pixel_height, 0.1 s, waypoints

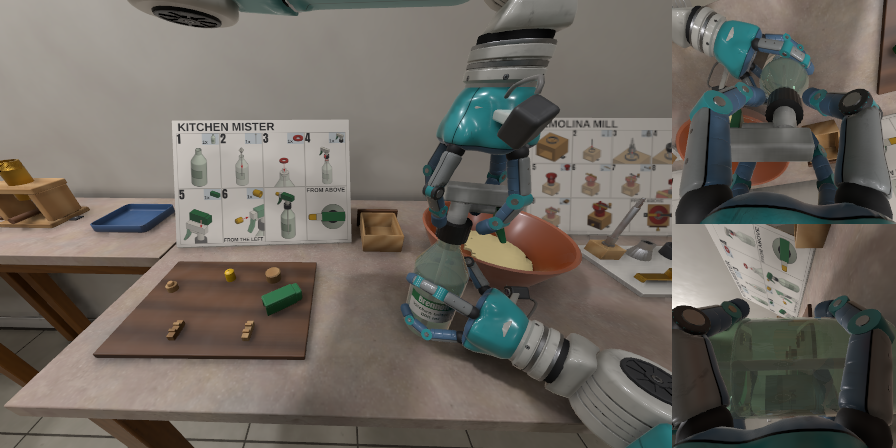R 133 260 250, -69 2 72, -51 70 -50, 76, tips 0 -47 121, 43 0 122, 0 43 122, -43 0 121. L 145 124 234, 1 100 0, -89 1 -46, 48, tips 0 31 123, 31 0 123, 0 -31 123, -31 0 123. Base. Head 26 31. Camera 329, 0 52 86, 100 0 0

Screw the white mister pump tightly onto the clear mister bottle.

R421284068500501500486t500539488i449500474m500450475r551500475 L464193228500498500501t500500500i500500500m500499500r500500500 B499500500 E499500
